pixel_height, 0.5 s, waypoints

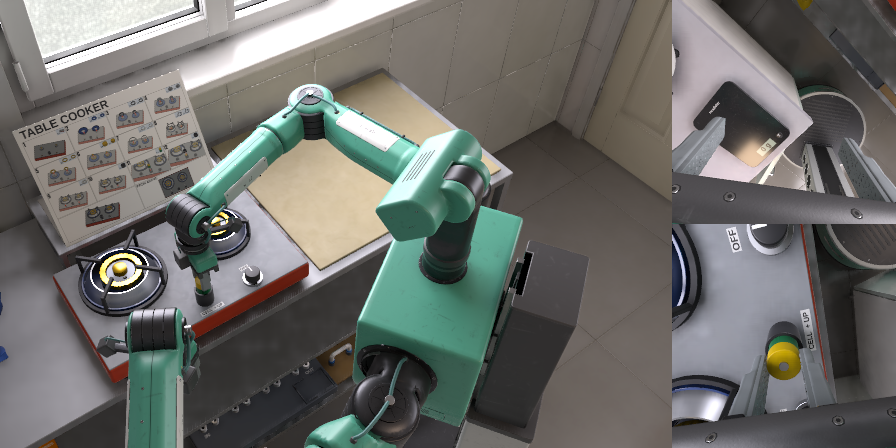R -258 1283 964, 1 100 0, 56 -1 -83, 30. L -233 1106 575, 0 100 0, 36 0 93, 110. Base. Camera 1428, 2 75 66, 100 -3 0

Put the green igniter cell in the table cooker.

R201282132501501501471 L175400322500500500500 B500500500
